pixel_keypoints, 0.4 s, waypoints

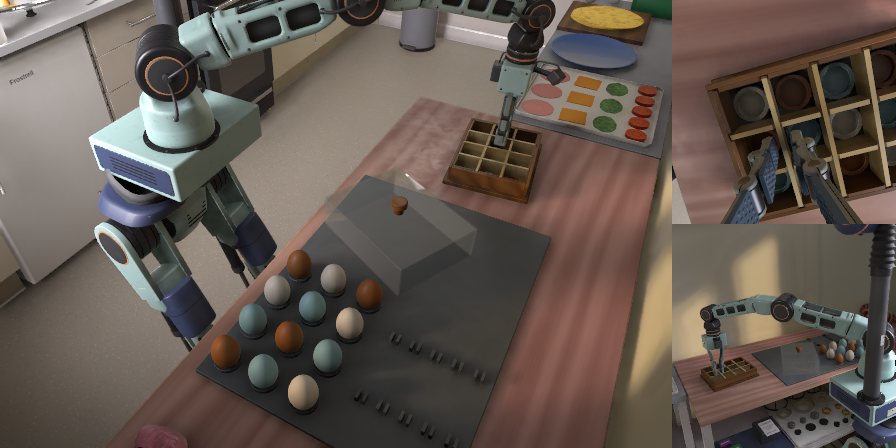R 381 -206 1220, 0 74 67, -40 62 -68, 18. Base. Camera 720, 0 -74 -67

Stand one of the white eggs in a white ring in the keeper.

R671279444662344458656368436 B500501500
